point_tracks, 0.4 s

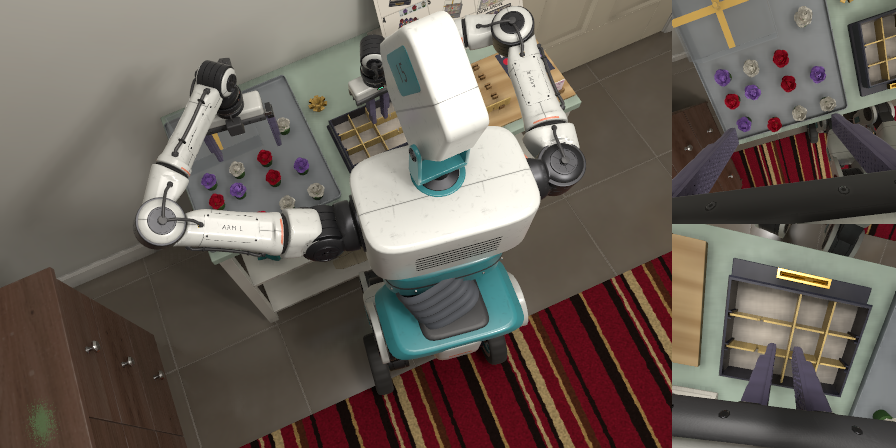R 112 -286 1602, 11 39 92, -89 44 -8, 22. L -202 -177 1400, 11 39 92, 96 -26 0, 128. Base. Camera 1461, -11 -39 -92
0: (375.5, 87.5, 1.492)
1: (384.7, 111.0, 1.604)
2: (370.4, 117.8, 1.600)
10: (234.0, 117.5, 1.290)
11: (278.5, 137.5, 1.400)
12: (216.6, 154.5, 1.400)
base: (0.000, 0.000, 0.000)

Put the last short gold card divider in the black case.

0: (398.2, 79.8, 1.477)
1: (404.6, 102.3, 1.591)
2: (393.1, 112.4, 1.583)
10: (234.2, 117.4, 1.290)
11: (278.6, 137.3, 1.400)
12: (216.7, 154.3, 1.400)
